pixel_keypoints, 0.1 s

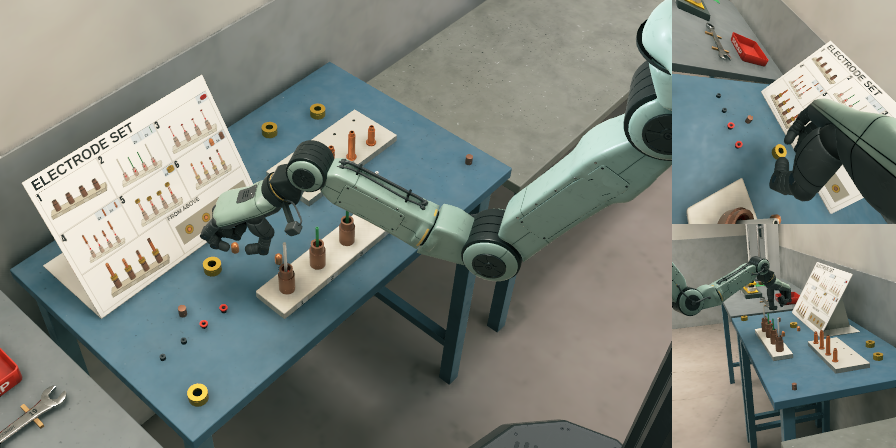R -185 51 1716, -7 66 74, -99 -14 3, 14, tips 22 33 128, 23 80 131, 8 52 89, -14 48 80. Base. Camera 1402, 0 -68 -74

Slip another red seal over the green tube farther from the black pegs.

R384504490393569491378567489i500500500m500500500r500500500 B500500500
